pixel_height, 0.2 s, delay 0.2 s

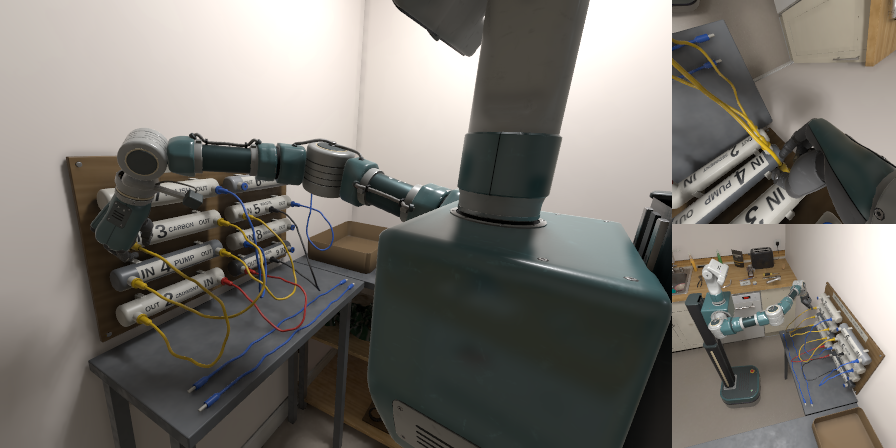R -395 233 590, -26 64 72, -39 62 -68, 8, tips 15 30 124, 16 63 125, 6 43 71, -10 41 62, -22 39 56. Base. Camera 505, 1 27 96, 100 -5 0

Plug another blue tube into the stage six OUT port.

R149238301497515503504t500498500i500502500m500500502r500500503l501500503 B500500500
